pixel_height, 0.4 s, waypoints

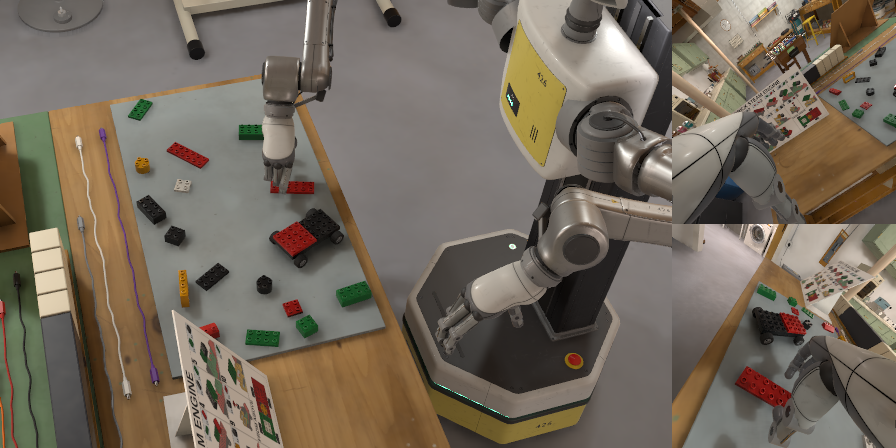R -53 1484 1383, 0 100 0, -5 0 -100, 27, tips 15 19 122, 17 79 124, 7 47 80, -11 44 71. L 272 1197 818, 0 100 0, 96 0 29, 104, tips 9 10 133, 25 -112 135, 6 -113 135, -11 -113 131. Base. Camera 1518, 3 76 65, 100 -4 0

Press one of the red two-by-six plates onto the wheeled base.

R283182026500500500493t501504500i501492500m500500500r500499500 L479324321 B500500500
